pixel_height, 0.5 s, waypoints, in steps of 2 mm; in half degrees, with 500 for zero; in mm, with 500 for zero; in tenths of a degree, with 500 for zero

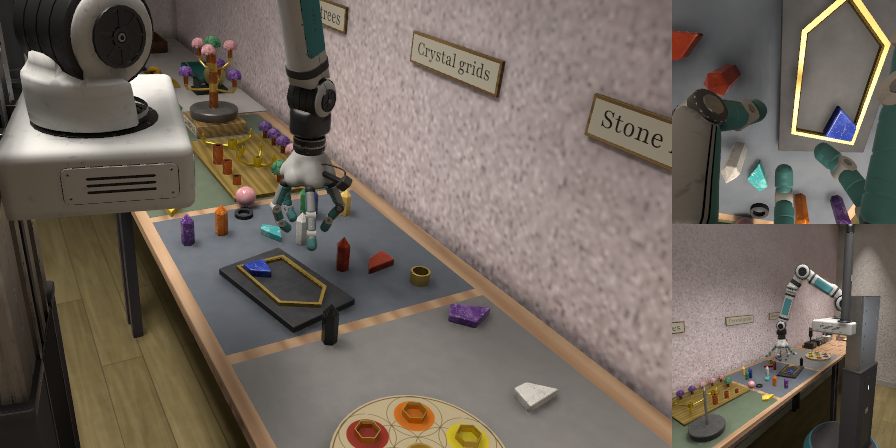R -24 562 1085, 0 100 0, -98 0 18, 59, tips 0 -38 146, 113 -37 129, 22 30 147, -22 30 146, -113 -37 129. Base. Camera 1480, 3 46 89, 100 -6 0

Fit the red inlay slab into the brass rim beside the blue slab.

R369221452500548499501t500500500i500500500m500500500r500500500l499500499 B500500500
